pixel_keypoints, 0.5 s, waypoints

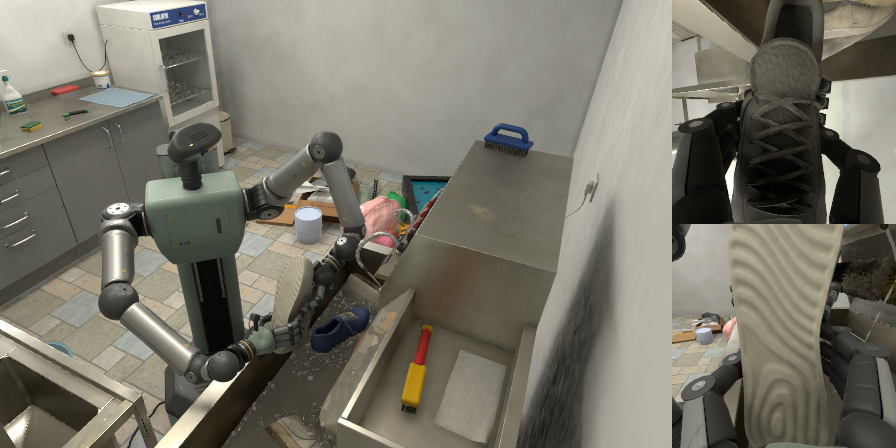R -143 278 1326, 62 -37 69, 78 21 -59, 73, tips 0 -45 144, 23 43 147, 0 45 147, -23 46 146. L -118 233 1330, -64 67 -38, 69 29 -66, 66, tips 0 38 145, 23 -43 147, 0 -45 147, -23 -51 147. Camera 1298, 1 -84 -54

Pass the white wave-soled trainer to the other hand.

R420674500436631506465651494t500487501i500523499m500513500r500513500 L485574500466624503451609496t500464489i500522497m500522498r500522499
